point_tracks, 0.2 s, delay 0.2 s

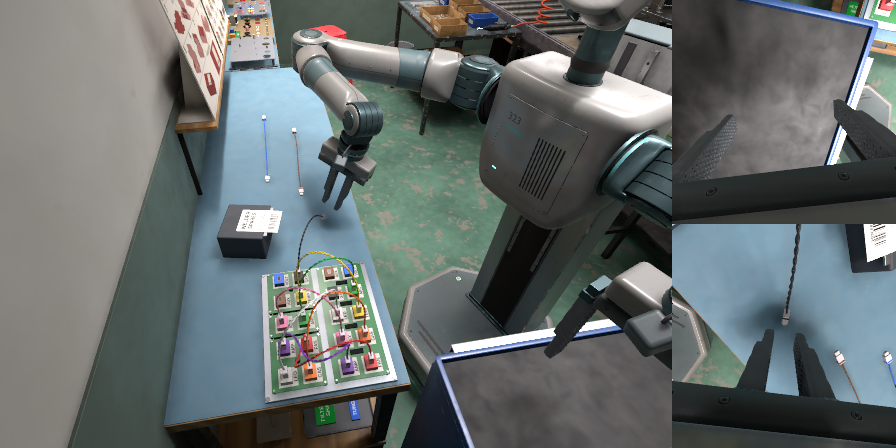R -9 -61 986, -26 62 74, -83 -54 17, 27. L 312 199 431, 1 72 70, -47 -61 63, 128. Base. Camera 1509, -1 -72 -70
0: (343.9, 166.3, 0.897)
1: (338.8, 204.6, 0.982)
2: (324.1, 195.2, 0.990)
10: (670.7, 345.0, 0.348)
11: (552.4, 343.5, 0.478)
12: (673.8, 461.2, 0.385)
base: (0.000, 0.000, 0.000)

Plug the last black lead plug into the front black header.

0: (337.9, 177.1, 0.900)
1: (332.9, 214.2, 0.985)
2: (318.5, 204.4, 0.993)
10: (670.8, 345.3, 0.347)
11: (552.5, 343.6, 0.478)
12: (673.9, 461.5, 0.384)
